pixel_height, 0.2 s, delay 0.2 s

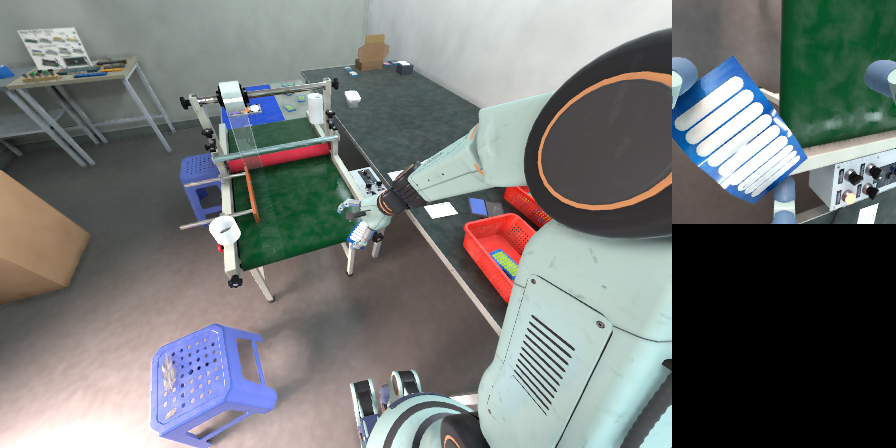R 63 525 434, -41 86 28, 14 -25 96, 117, tips 0 -68 147, 56 32 147, -58 34 147. Base. Head -7 50. Camera 734, 0 77 64, 100 0 0

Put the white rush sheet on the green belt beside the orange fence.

R356224209500500500499t500500500i500500500m500500500 B602559503
